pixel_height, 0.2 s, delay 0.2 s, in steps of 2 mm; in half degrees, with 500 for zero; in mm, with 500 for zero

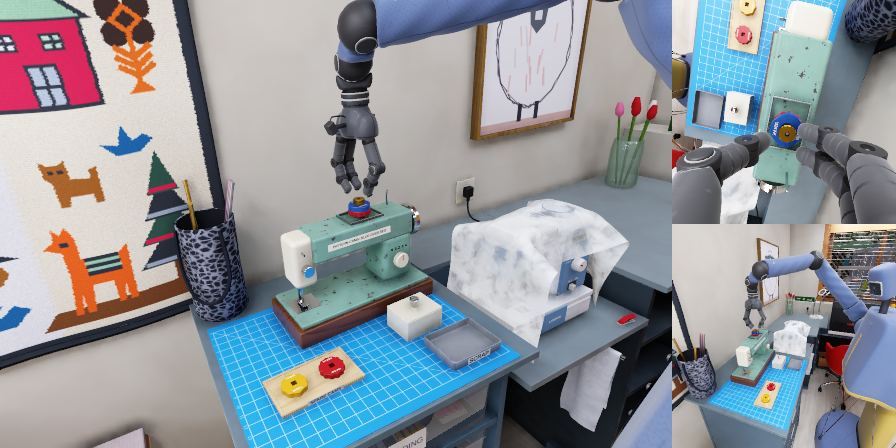R 33 299 903, 0 100 -1, -62 1 78, 30, tips 0 -27 177, 15 26 178, -15 26 178. Camera 1447, -3 40 92, 100 7 0

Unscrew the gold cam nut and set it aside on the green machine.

R358188568500500500501t500499500i500500500m500501500
